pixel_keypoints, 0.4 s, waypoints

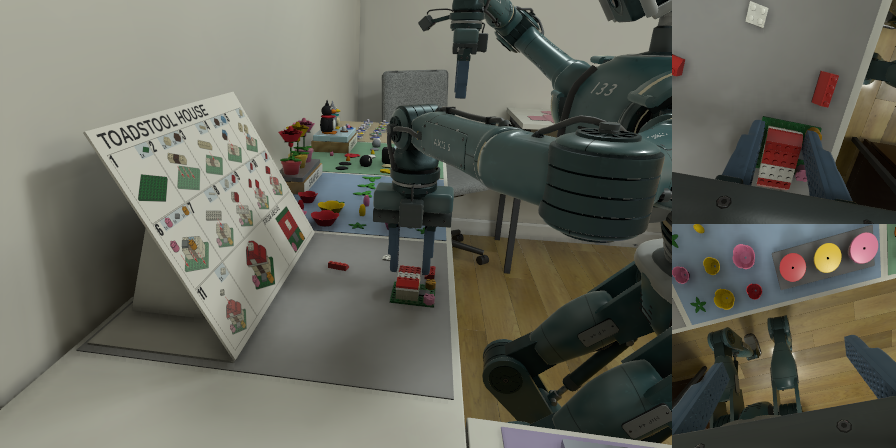R 264 -286 1087, -1 94 35, 20 -34 92, 110. L 113 61 777, 1 93 38, 98 8 -21, 37. Base. Camera 363, 1 -94 -35

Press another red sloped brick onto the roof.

R628209500 L578431493593547493553541494 B500500500
